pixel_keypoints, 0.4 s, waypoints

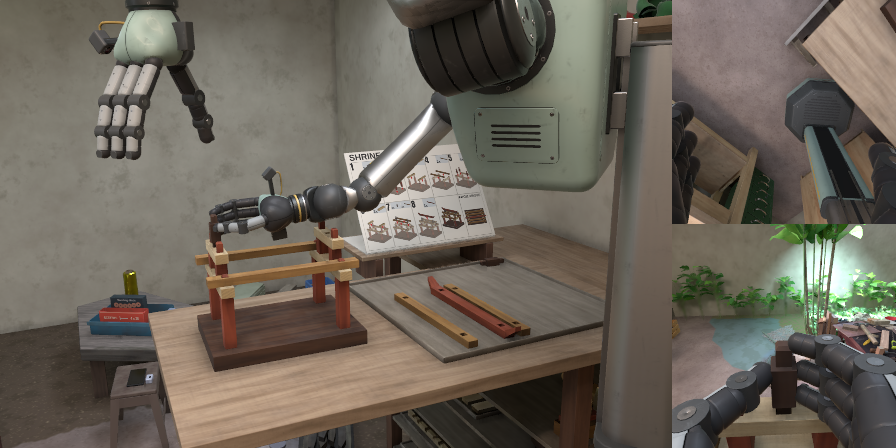R -234 1 1250, -95 21 -25, -30 -30 91, 14, tips 0 -17 144, 23 12 146, 0 15 146, -23 14 146. L -208 -105 754, 3 97 24, 48 -23 85, 126, tips 0 76 145, 23 -74 147, 0 -74 147, -23 -74 147. Base. Camera 559, -3 -97 -24

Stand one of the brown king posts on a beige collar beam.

R441488502385508507384503497t500514494i500494497m500487494r500492497 L320217500369361500283380500 B500500500
